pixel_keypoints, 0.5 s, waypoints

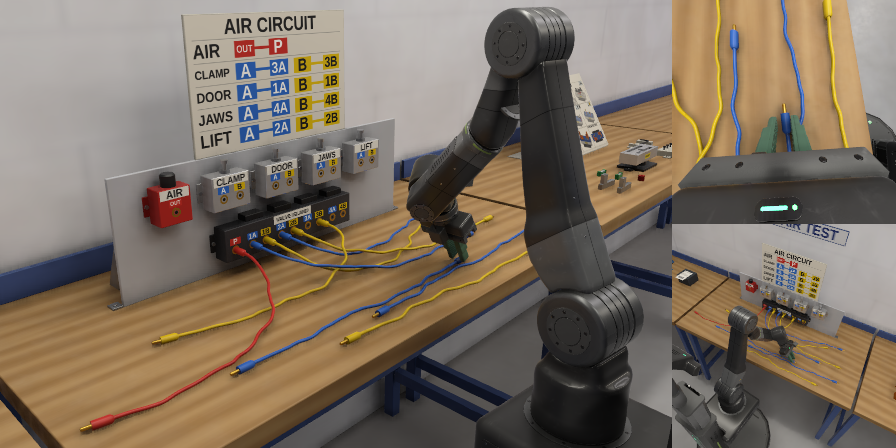R 268 65 1384, 36 69 62, 70 23 -67, 19. Base. Camera 555, -1 -94 -34

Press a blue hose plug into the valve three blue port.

R604488504 B500500500
